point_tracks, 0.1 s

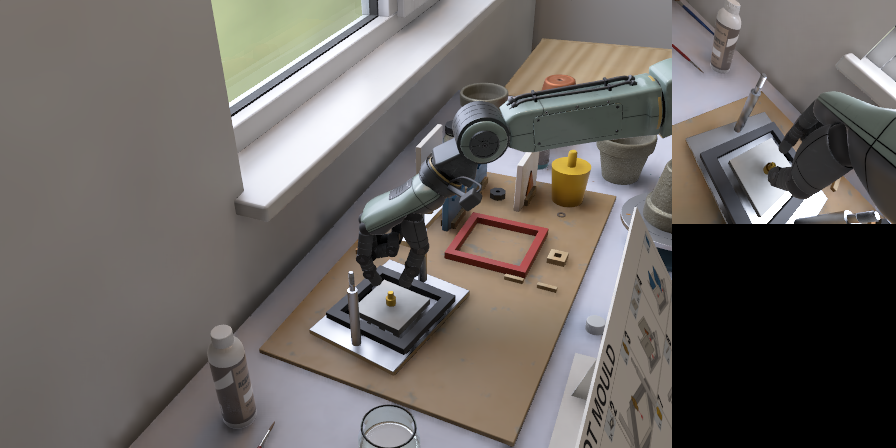R 85 81 1040, 4 88 47, -99 -4 16, 13, tips 20 34 148, 21 79 150, 8 53 79, -13 50 72. Camera 1478, -7 -83 -55
0: (389.6, 205.7, 0.984)
1: (400.4, 275.7, 1.037)
2: (379.4, 274.7, 1.043)
3: (0.020, 0.034, 0.148)
4: (0.021, 0.079, 0.150)
5: (0.008, 0.053, 0.079)
6: (-0.013, 0.050, 0.072)

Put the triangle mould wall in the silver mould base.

0: (389.3, 203.4, 0.982)
1: (401.0, 273.8, 1.035)
2: (378.7, 272.7, 1.041)
3: (0.020, 0.032, 0.148)
4: (0.021, 0.080, 0.150)
5: (0.009, 0.050, 0.085)
6: (-0.013, 0.049, 0.078)
